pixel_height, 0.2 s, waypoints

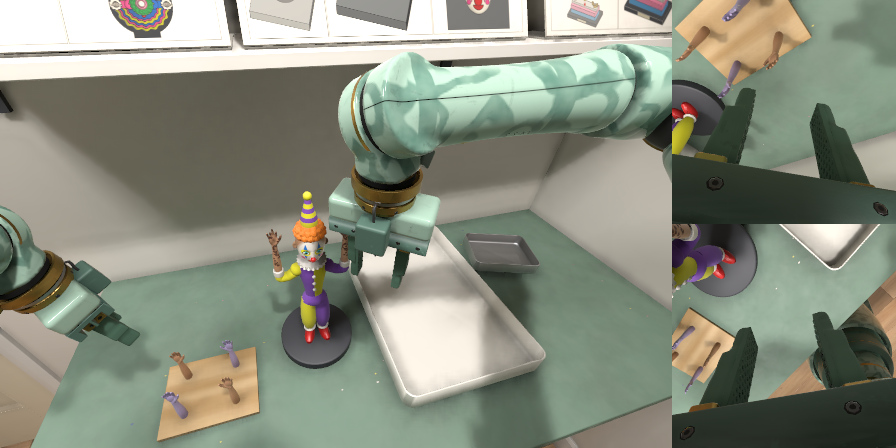R 54 285 271, 3 100 8, 92 1 -40, 44. L -324 389 255, 16 97 21, -84 2 55, 44. Base. Camera 600, 0 61 79, 100 0 0

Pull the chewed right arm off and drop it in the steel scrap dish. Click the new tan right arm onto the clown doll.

R363272325501467499500 L118330200503512497499 B500500500
